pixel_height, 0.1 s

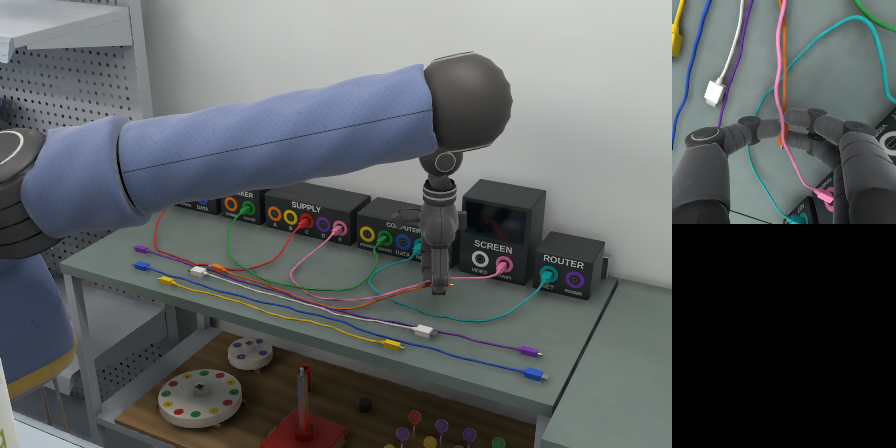R 175 783 1389, 0 100 1, 3 -1 100, 3, tips 0 -14 159, 15 9 160, -15 13 160. Base. Camera 824, -1 42 91, 100 2 0

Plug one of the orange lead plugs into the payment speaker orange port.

R431284039500500500497t500522484i500482488m500480488 B500500500
